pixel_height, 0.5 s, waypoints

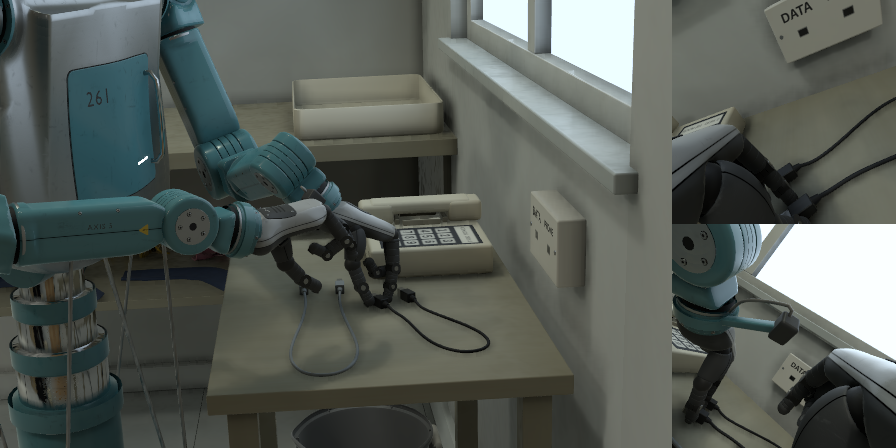R -23 415 1272, 46 81 35, 78 -56 29, 28, tips 15 17 124, 15 76 126, 6 44 74. L 38 495 1389, 12 97 -23, -89 1 -45, 5, tips 15 -30 125, 16 -57 126, 6 -43 74. Base. Camera 511, -1 27 96, 100 4 0

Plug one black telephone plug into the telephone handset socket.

R331266095500499499499t500500500i500500500m500500499 L379287024500501499495t501484495i502516494m500500497 B500500500
